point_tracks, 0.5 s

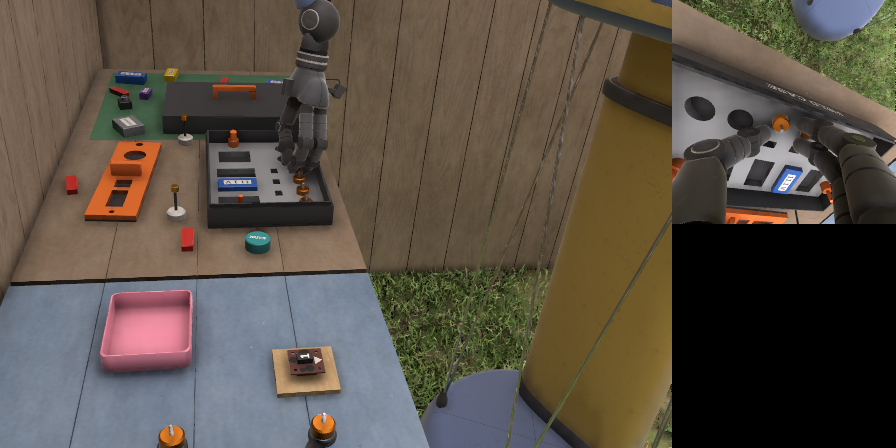R -81 -126 1285, -19 93 30, 51 35 -78, 29, tips 0 -28 176, 15 24 178, -15 23 178. Base. Camera 1412, 7 -85 -52
0: (304.2, 97.5, 1.249)
1: (287.7, 155.0, 1.304)
2: (299.3, 161.9, 1.266)
3: (0.000, -0.028, 0.176)
4: (0.015, 0.024, 0.178)
5: (-0.015, 0.023, 0.178)
base: (0.000, 0.000, 0.000)

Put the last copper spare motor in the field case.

0: (300.4, 82.4, 1.244)
1: (280.7, 138.8, 1.311)
2: (299.0, 149.4, 1.249)
3: (0.000, -0.046, 0.177)
4: (0.015, 0.034, 0.178)
5: (-0.015, 0.034, 0.178)
